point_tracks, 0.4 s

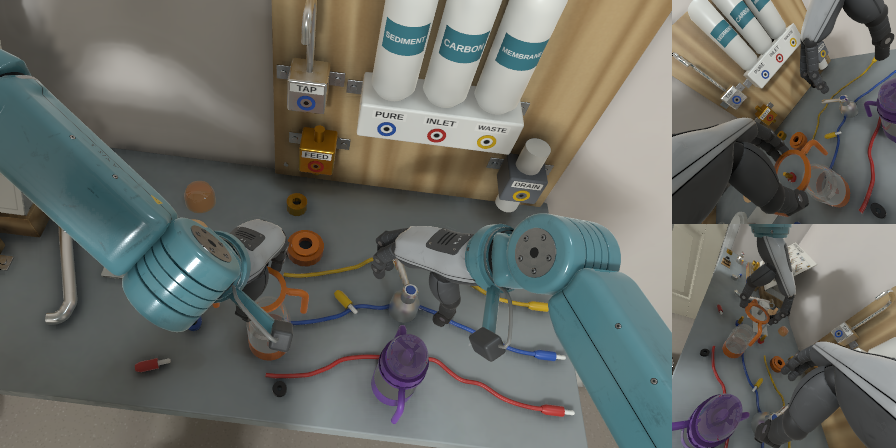R 90 82 635, -8 57 82, -71 -61 35, 75, tips 15 2 124, 21 92 125, 4 92 125. L -90 75 632, -9 57 82, -32 76 -56, 55, tips 15 -12 124, 21 -82 126, 4 -81 125. Base. Camera 731, 8 -57 -82
0: (433.5, 236.5, 0.536)
1: (440.9, 317.7, 0.618)
2: (380.9, 265.7, 0.651)
3: (0.015, 0.002, 0.124)
4: (0.021, 0.092, 0.125)
5: (0.004, 0.092, 0.125)
10: (256.1, 229.9, 0.534)
11: (246.5, 312.7, 0.611)
12: (271.5, 260.7, 0.653)
13: (0.015, -0.012, 0.124)
14: (0.021, -0.082, 0.126)
15: (0.004, -0.081, 0.125)
base: (0.000, 0.000, 0.000)

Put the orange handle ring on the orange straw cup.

0: (432.9, 236.4, 0.536)
1: (440.5, 317.7, 0.618)
2: (380.4, 265.5, 0.652)
10: (261.9, 258.0, 0.572)
11: (253.6, 326.3, 0.654)
12: (276.0, 287.3, 0.687)
13: (0.016, -0.032, 0.121)
14: (0.020, -0.067, 0.124)
15: (0.004, -0.075, 0.124)
